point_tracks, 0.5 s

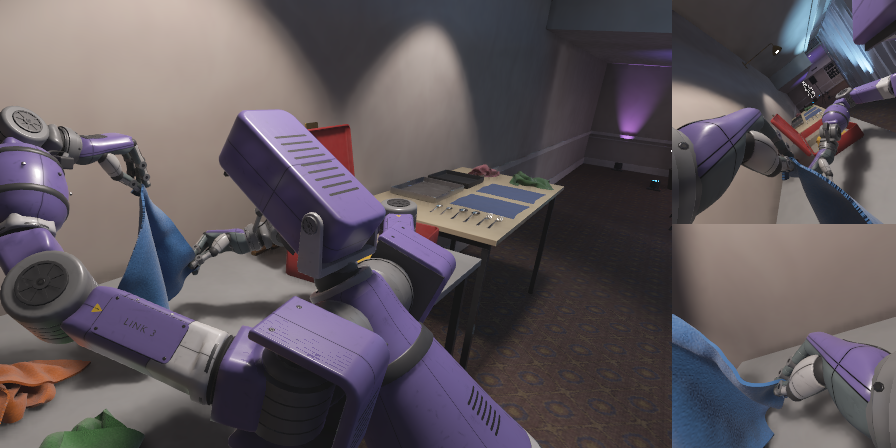R -327 88 1072, -57 60 -55, -80 -26 55, 0, tips 16 40 125, 21 52 126, 3 47 125, -13 47 121. L -372 -78 898, 24 65 72, -49 72 -49, 0, tips 16 -40 125, 22 -53 126, 4 -49 126, -12 -47 122. Base. Camera 604, 9 -95 -31
0: (227.7, 229.5, 1.139)
1: (193.4, 263.2, 1.067)
2: (187.9, 260.5, 1.078)
3: (0.016, 0.040, 0.125)
4: (0.021, 0.052, 0.126)
5: (0.003, 0.047, 0.125)
6: (-0.013, 0.047, 0.121)
10: (101.0, 132.2, 0.811)
11: (134.9, 185.6, 0.893)
12: (142.2, 178.4, 0.903)
13: (0.016, -0.040, 0.125)
14: (0.022, -0.053, 0.126)
15: (0.004, -0.049, 0.126)
16: (-0.012, -0.047, 0.122)
base: (0.000, 0.000, 0.000)

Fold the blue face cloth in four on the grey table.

0: (238.0, 207.8, 1.153)
1: (207.7, 244.1, 1.091)
2: (202.1, 241.7, 1.101)
3: (0.022, 0.087, 0.095)
4: (0.018, 0.021, 0.109)
5: (0.006, 0.034, 0.117)
10: (99.6, 134.5, 0.814)
11: (133.5, 187.5, 0.896)
12: (140.8, 180.3, 0.906)
13: (0.023, -0.087, 0.095)
14: (0.019, -0.025, 0.110)
15: (0.006, -0.033, 0.116)
